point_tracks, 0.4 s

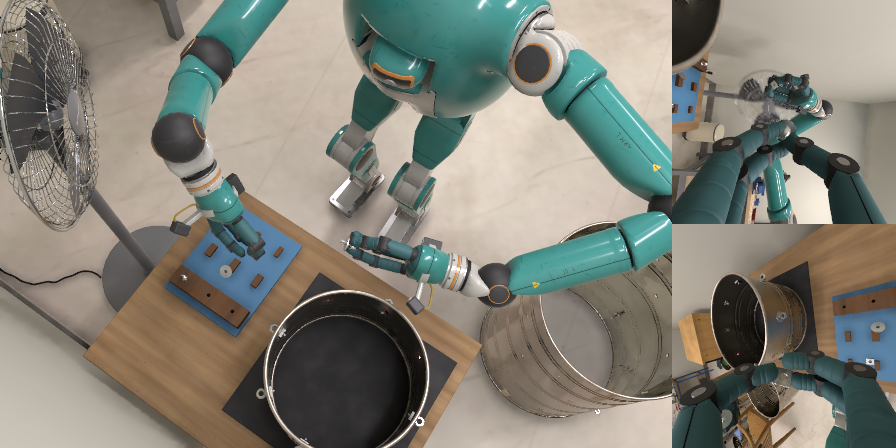R -140 47 1039, 36 72 59, -63 -28 72, 7, tips 0 -14 129, 12 6 129, -12 14 130. L 35 31 1028, -96 -29 0, 8 -26 -96, 0, tips 0 6 144, 12 -7 146, -12 -1 145. Base. Camera 1253, 4 -36 -93
0: (214.8, 196.9, 0.968)
1: (253.6, 254.4, 1.029)
2: (244.8, 249.2, 1.048)
3: (0.000, -0.014, 0.129)
4: (0.012, 0.006, 0.129)
5: (-0.012, 0.014, 0.130)
10: (427.7, 263.7, 1.028)
11: (357.4, 240.8, 1.018)
12: (356.0, 243.7, 1.037)
13: (0.000, 0.006, 0.144)
14: (0.012, -0.007, 0.146)
15: (-0.012, -0.001, 0.145)
base: (0.000, 0.000, 0.000)

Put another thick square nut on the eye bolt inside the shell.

0: (214.4, 197.5, 0.968)
1: (252.7, 254.6, 1.031)
2: (245.1, 250.1, 1.047)
3: (0.000, -0.013, 0.128)
5: (-0.012, 0.010, 0.128)
10: (427.3, 264.2, 1.028)
11: (357.0, 241.4, 1.018)
12: (355.7, 244.2, 1.037)
13: (0.000, -0.003, 0.139)
14: (0.012, 0.002, 0.142)
15: (-0.012, 0.006, 0.142)
base: (0.001, 0.002, 0.014)
